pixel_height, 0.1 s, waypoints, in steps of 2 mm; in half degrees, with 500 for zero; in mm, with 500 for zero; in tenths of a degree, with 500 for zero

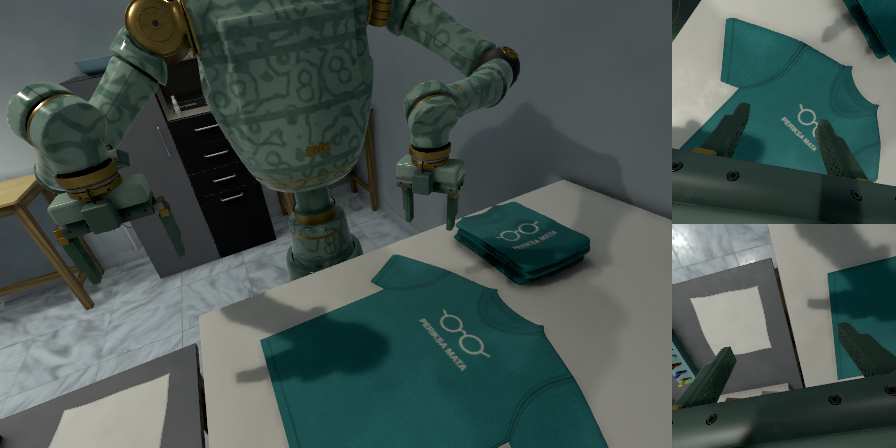R -342 277 413, 0 100 0, 93 0 37, 110. L 130 372 578, 0 100 1, 84 1 -55, 71. Base. Camera 1311, -8 53 85, 99 14 0

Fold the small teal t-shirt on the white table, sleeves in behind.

R137259517 L441227457499518499497 B500500500
